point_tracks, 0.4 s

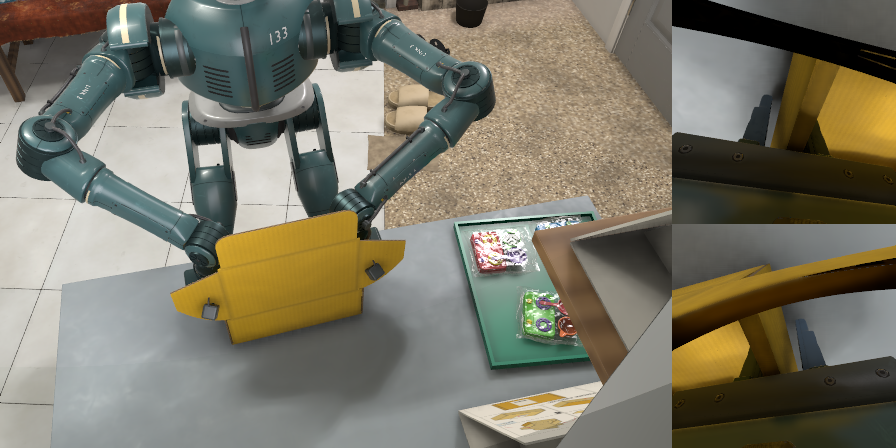R -209 162 1213, 1 62 79, -97 20 -15, 28. L 29 105 1254, 1 61 79, -97 21 -15, 28. Base. Camera 1824, -1 -62 -79
0: (215.3, 272.8, 1.119)
1: (237.6, 305.2, 1.217)
2: (212.7, 310.7, 1.210)
10: (350.4, 240.6, 1.159)
11: (337.9, 279.4, 1.251)
12: (361.5, 273.9, 1.258)
base: (0.000, 0.000, 0.000)

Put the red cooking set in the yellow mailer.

0: (215.1, 272.5, 1.118)
1: (237.5, 304.9, 1.216)
2: (212.6, 310.5, 1.209)
10: (350.8, 239.6, 1.157)
11: (337.9, 278.5, 1.248)
12: (361.5, 273.1, 1.256)
